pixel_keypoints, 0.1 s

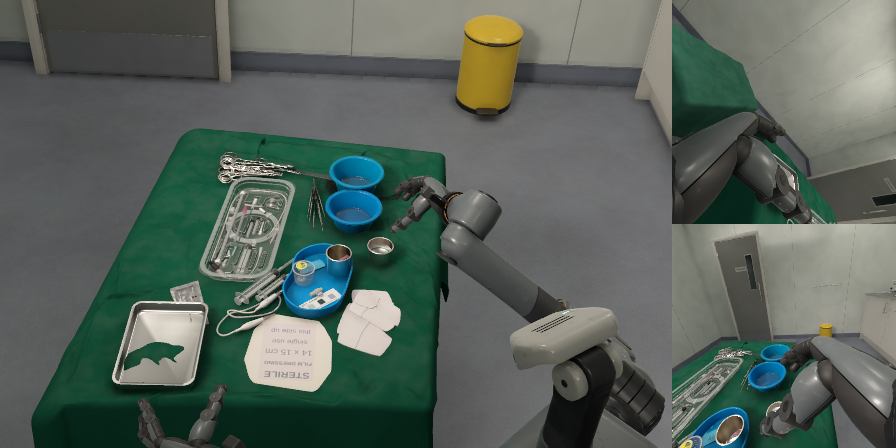R 128 -29 1760, -68 38 63, 21 -72 66, 79, tips 17 -1 124, 28 94 125, 6 94 125, -17 95 121. L -231 268 1350, -11 -66 74, 96 -26 -8, 96, tips 17 13 122, 29 -106 123, 6 -107 125, -18 -107 121. Camera 1249, 3 -78 -63

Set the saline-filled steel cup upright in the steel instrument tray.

R598443516556514519562464517t500500500i500500500m500501500r500500500 L346860500
